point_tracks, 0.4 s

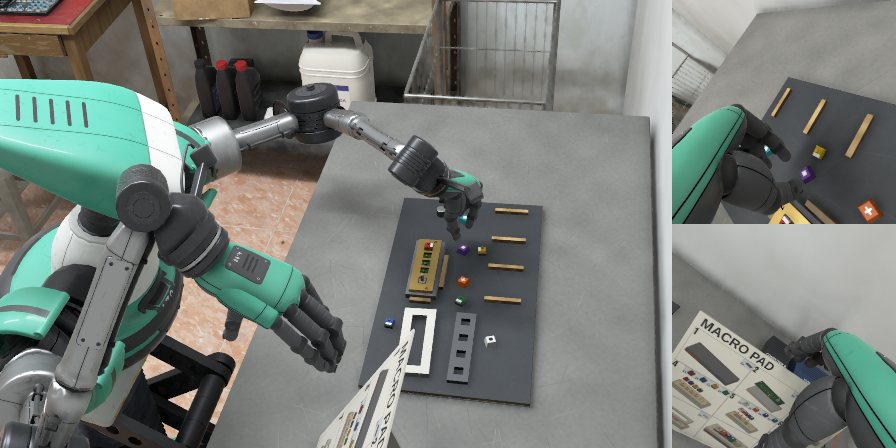R -57 121 934, 10 76 65, 97 9 -25, 96, tips 15 -12 123, 21 106 124, 4 106 125, -13 107 122, -28 104 102. L 218 6 1511, 9 77 63, -68 52 -52, 10, tips 15 -29 125, 16 -65 126, 7 -43 74, -10 -40 66, -21 -39 59. Base. Camera 1077, -10 -76 -65
0: (264.2, 254.4, 0.856)
1: (230.2, 330.7, 0.948)
2: (333.9, 343.5, 0.919)
3: (0.015, -0.012, 0.123)
4: (0.021, 0.106, 0.124)
5: (0.004, 0.106, 0.125)
6: (-0.013, 0.107, 0.122)
7: (-0.028, 0.104, 0.102)
10: (461.3, 170.1, 1.435)
11: (456.3, 230.8, 1.504)
12: (466.7, 221.8, 1.519)
13: (0.015, -0.029, 0.125)
14: (0.016, -0.065, 0.126)
15: (0.007, -0.043, 0.074)
16: (-0.010, -0.040, 0.066)
17: (-0.021, -0.039, 0.059)
base: (0.000, 0.000, 0.000)

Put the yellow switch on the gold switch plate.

0: (263.9, 254.4, 0.856)
1: (229.9, 330.7, 0.948)
2: (333.6, 343.5, 0.919)
10: (480.4, 174.3, 1.438)
11: (480.1, 235.2, 1.504)
12: (481.0, 223.9, 1.526)
14: (0.015, -0.065, 0.126)
16: (-0.010, -0.040, 0.065)
